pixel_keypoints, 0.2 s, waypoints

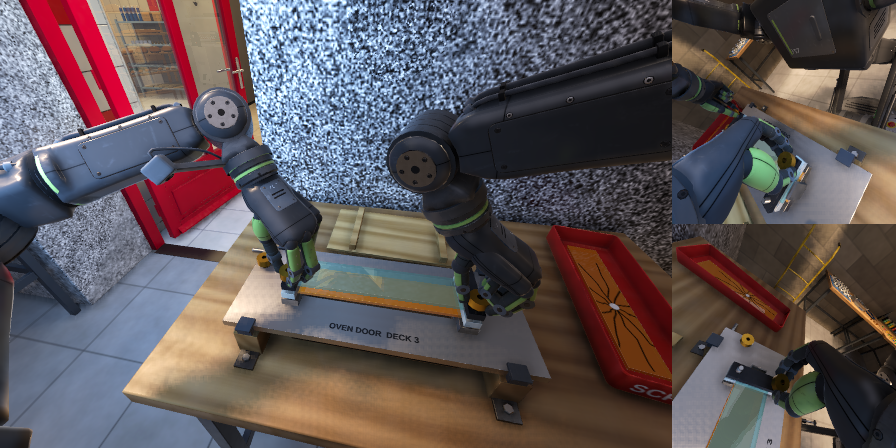R 192 100 366, -1 80 60, 93 22 -29, 18, tips 15 31 124, 24 65 125, 6 63 125, -10 43 56, -22 42 51. L -72 70 405, -1 81 59, -78 -38 50, 18, tips 15 -29 124, 24 -62 125, 6 -63 125, -10 -43 56, -22 -42 51. Base. Camera 429, 0 -80 -59

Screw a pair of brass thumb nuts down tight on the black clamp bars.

R674501504630603496649611509t504517495i498490497m500493498r500500500l500500500 L442466499446563489457574509t502483495i499509497m500508497r500500500l500500500 B500500500
